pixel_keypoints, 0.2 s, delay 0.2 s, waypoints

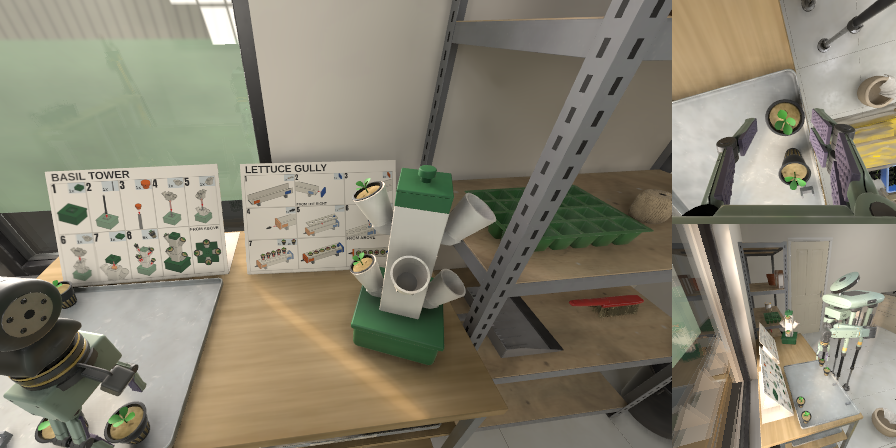R -334 284 414, 0 81 59, -17 58 -79, 68. Base. Head -18 36. Camera 1363, 0 -81 -59

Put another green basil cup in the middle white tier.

R246732536308741528264837533 B500500500
